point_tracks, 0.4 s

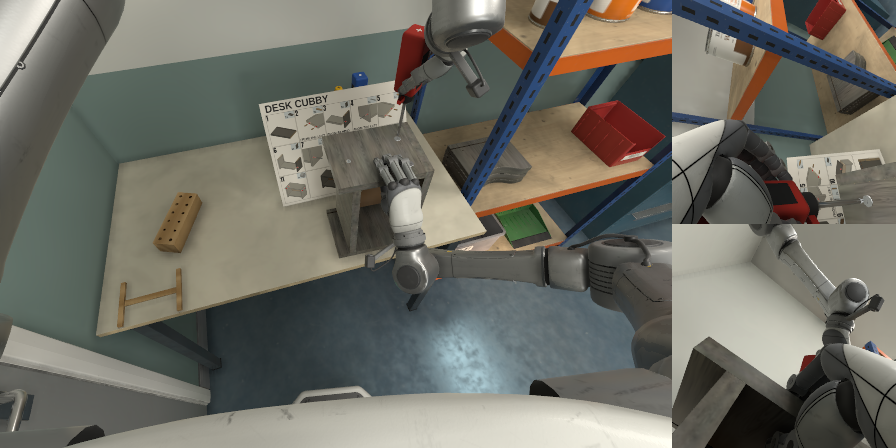R 97 -123 656, -25 -81 54, 0 -55 -83, 11, tips 16 32 134, 25 59 136, 8 59 135, -10 60 131. L 146 -263 581, -42 17 89, -69 58 -44, 35, tips 14 -25 133, 22 -77 136, 6 -76 135, -11 -74 131. Base. Head -5 56. Camera 1573, 0 -56 -83
0: (401.4, 209.3, 0.591)
1: (379.9, 170.0, 0.668)
2: (381.7, 159.6, 0.643)
3: (0.016, 0.032, 0.134)
4: (0.025, 0.059, 0.136)
5: (0.008, 0.059, 0.135)
6: (-0.010, 0.060, 0.131)
10: (463.5, 37.6, 0.474)
11: (404.1, 88.4, 0.569)
12: (421.1, 77.0, 0.593)
13: (0.014, -0.025, 0.133)
14: (0.022, -0.077, 0.136)
15: (0.006, -0.076, 0.135)
16: (-0.011, -0.074, 0.131)
base: (0.000, 0.000, 0.000)
head: (-0.089, 0.976)

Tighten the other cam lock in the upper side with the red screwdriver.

0: (401.2, 209.5, 0.591)
1: (380.0, 168.4, 0.664)
2: (381.2, 161.7, 0.648)
3: (0.024, 0.088, 0.099)
4: (0.018, 0.026, 0.117)
5: (0.005, 0.041, 0.124)
6: (-0.011, 0.050, 0.126)
10: (464.9, 40.3, 0.475)
11: (407.2, 88.6, 0.572)
12: (419.5, 80.3, 0.590)
13: (0.023, -0.080, 0.104)
14: (0.021, -0.041, 0.121)
15: (0.005, -0.059, 0.128)
16: (-0.011, -0.066, 0.129)
